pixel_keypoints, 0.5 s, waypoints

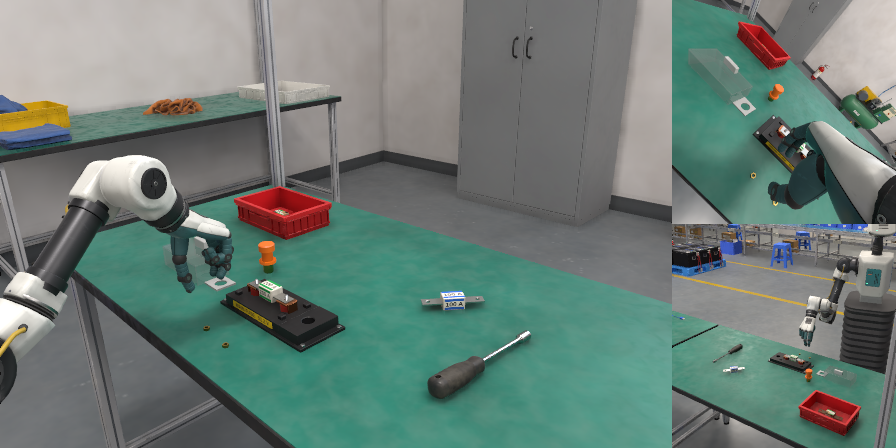R -222 89 960, 4 93 36, 58 -32 75, 45, tips 14 17 124, 24 77 126, 6 77 126, -10 40 66, -21 39 60. Base. Camera 513, -4 -94 -35

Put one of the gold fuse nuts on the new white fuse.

R358477501351590498383565504t500488501i497514501m499483488r500500499l500500500 B500500500
